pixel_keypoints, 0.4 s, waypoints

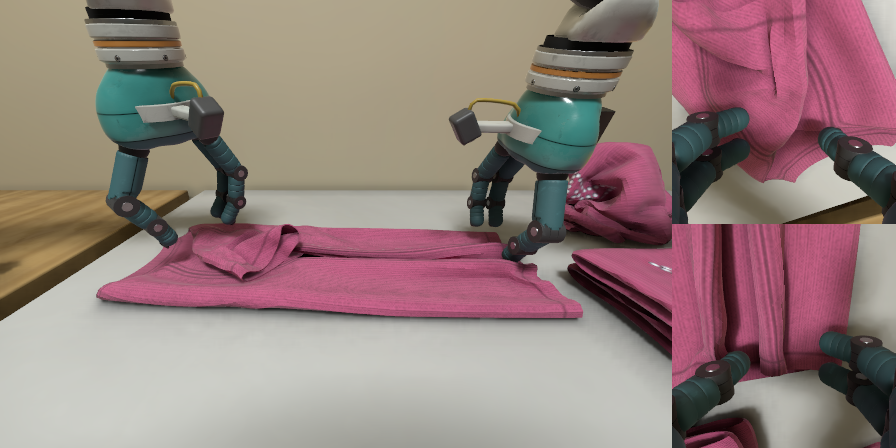R 184 9 316, 0 80 60, 1 -60 80, 45, tips 0 -31 145, 12 31 146, -12 31 147. L -153 -5 306, 0 84 55, -64 42 -64, 45, tips 0 32 145, 12 -31 147, -12 -31 146. Base. Head 0 23. Camera 170, 0 -92 -39

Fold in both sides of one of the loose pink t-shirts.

R745237373711471373656428390t500499500i500500500m500500500 L265158339280415318348384390t500500500i500499500m500500500
